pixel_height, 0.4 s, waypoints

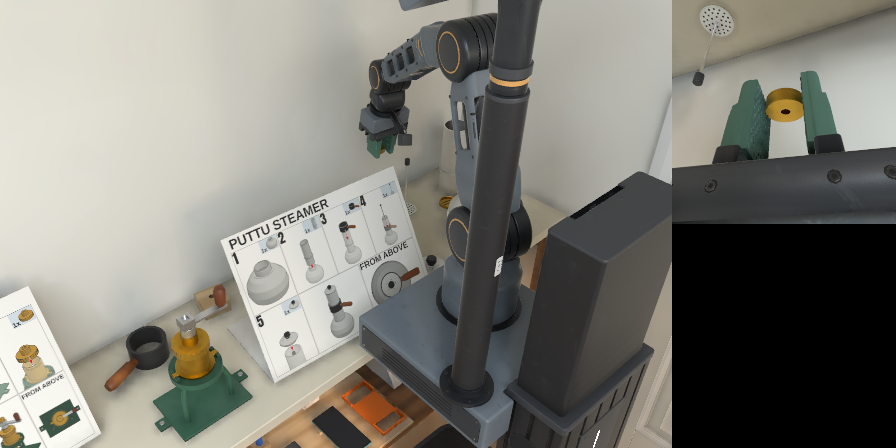R 82 778 1324, -8 99 13, -85 0 -53, 26. Base. Camera 1040, -1 60 80, 100 2 0

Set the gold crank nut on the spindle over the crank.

R354154303499420500474 B500500500
